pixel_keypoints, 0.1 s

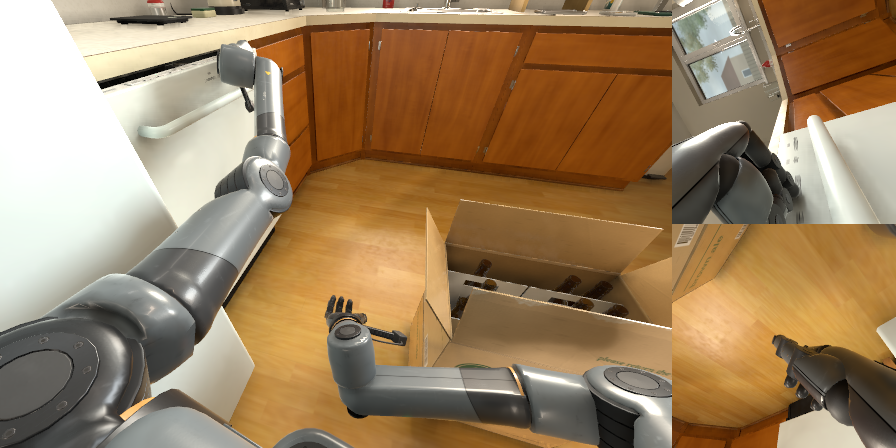R 33 163 630, 8 -64 76, -23 73 64, 0, tips 67 95 79, 27 81 105, 6 85 111, -16 79 106. L -298 -443 727, -76 -21 62, -55 72 -43, 0, tips 23 -43 81, 23 -47 124, 6 -44 75, -13 -40 67. Base. Head 24 42. Camera 995, 0 -74 -67

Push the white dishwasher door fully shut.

R510669500i500500500m500500500r500500500 L416254501391268500396263500t500499499i500500500m500500501r500500500 B500500500 E499501
